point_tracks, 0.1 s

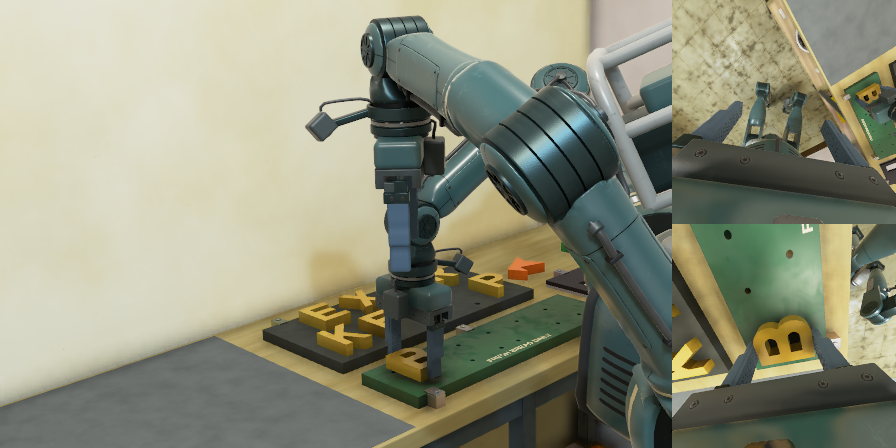R 113 198 1458, 3 96 26, 65 18 -74, 71. L 74 20 1082, 5 96 27, 14 -27 95, 110. Base. Camera 604, -5 -96 -26
0: (411.9, 280.8, 1.426)
1: (391.5, 350.8, 1.491)
2: (435.6, 368.2, 1.424)
10: (400.0, 131.9, 1.050)
11: (408.3, 225.4, 1.144)
12: (399.0, 260.2, 1.020)
base: (0.000, 0.000, 0.000)

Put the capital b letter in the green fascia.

0: (411.5, 287.9, 1.430)
1: (395.1, 359.0, 1.489)
2: (431.4, 373.5, 1.434)
10: (399.3, 132.2, 1.050)
11: (407.7, 225.7, 1.144)
12: (398.4, 260.5, 1.020)
